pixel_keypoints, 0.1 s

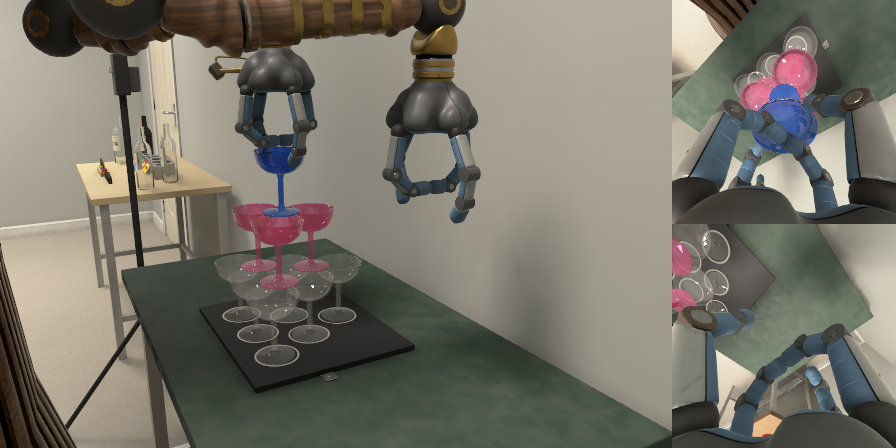R 142 -34 848, 1 97 26, 46 22 -86, 115, tips 0 -67 179, 8 0 149, 0 67 179, -8 0 148. L -103 -127 997, 1 97 26, -57 -21 79, 82, tips 0 50 178, 8 0 148, 0 -51 180, -8 0 149. Base. Camera 486, -1 -97 -26

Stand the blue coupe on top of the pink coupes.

R594347500567455498618479502t500500500i492500493m500500500r506500494 L440290500426388509460399490t500517500i493500494m500489500r508500494 B500500500
